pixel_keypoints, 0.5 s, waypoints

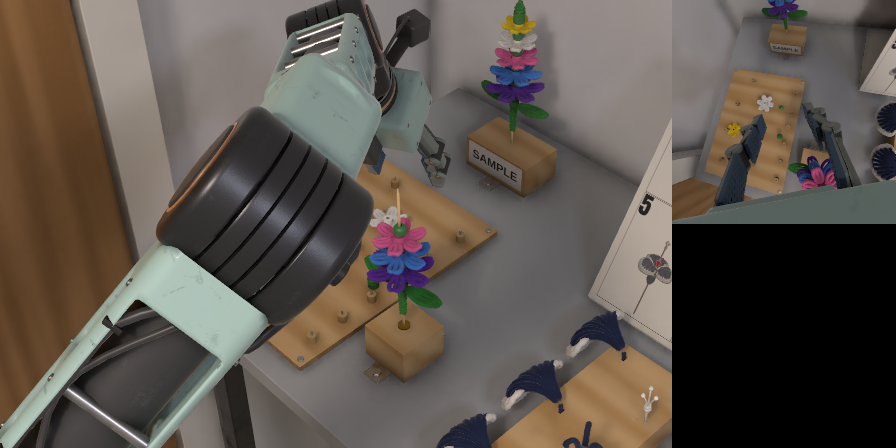R 73 -64 1181, 26 31 91, 92 21 -33, 59. Base. Camera 919, -6 -75 -66

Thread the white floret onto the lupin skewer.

R548384618514445600581437622
